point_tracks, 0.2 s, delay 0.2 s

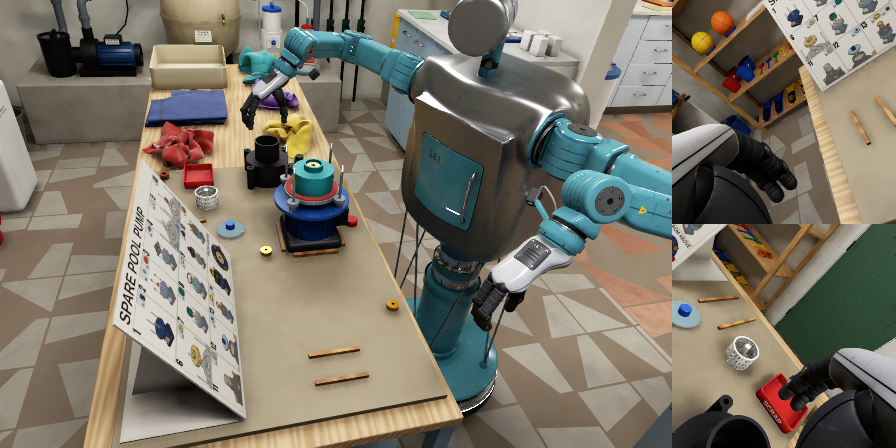R -191 -282 1285, -7 81 59, -87 23 -43, 86, tips 15 -4 124, 23 97 126, 7 97 125. L 252 138 727, -8 80 59, 83 -27 48, 47, tips 15 -16 125, 24 -78 126, 7 -78 125. Base. Camera 735, 7 -80 -59
0: (265.2, 77.7, 1.215)
1: (283.6, 118.1, 1.308)
2: (247.7, 123.4, 1.263)
3: (0.015, -0.004, 0.124)
4: (0.023, 0.097, 0.126)
5: (0.007, 0.097, 0.125)
10: (520.5, 252.4, 0.657)
11: (510.5, 303.7, 0.743)
12: (481.9, 319.2, 0.711)
13: (0.015, -0.016, 0.125)
14: (0.024, -0.078, 0.126)
15: (0.007, -0.078, 0.125)
base: (0.000, 0.000, 0.000)

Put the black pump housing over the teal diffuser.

0: (265.9, 77.7, 1.224)
1: (284.0, 117.7, 1.317)
2: (248.6, 123.1, 1.272)
4: (0.023, 0.097, 0.125)
10: (520.6, 252.6, 0.657)
11: (510.8, 303.8, 0.743)
12: (482.0, 319.5, 0.711)
13: (0.015, -0.015, 0.125)
14: (0.024, -0.077, 0.126)
